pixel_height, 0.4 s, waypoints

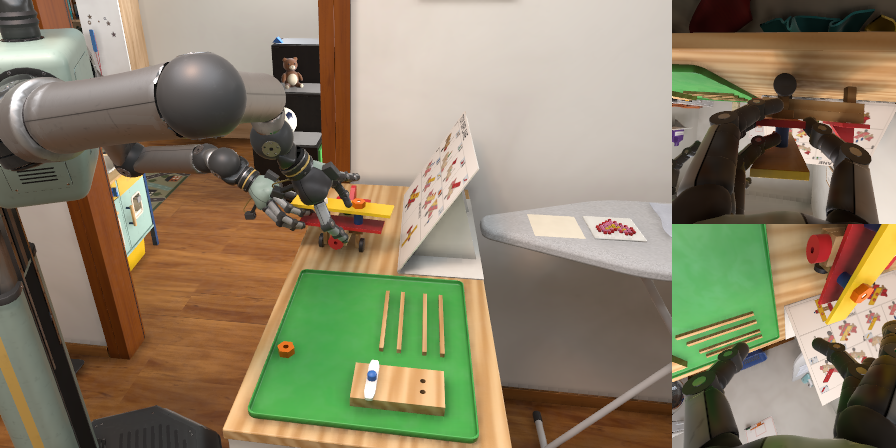R 11 482 940, 55 80 24, 11 -35 93, 74, tips 0 -51 145, 23 102 129, 0 41 147, -23 98 133. L -86 580 1132, 83 51 -25, 29 0 96, 48, tips 0 30 145, 23 -10 143, 0 -35 147, -23 -9 143. Base. Camera 659, -1 47 88, 100 1 0

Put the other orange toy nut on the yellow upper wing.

R325250150490504495474t500514500i500500501m500488500r500504496 L303215079500500500485t500480494i500499500m500529492r500500500 B500500500
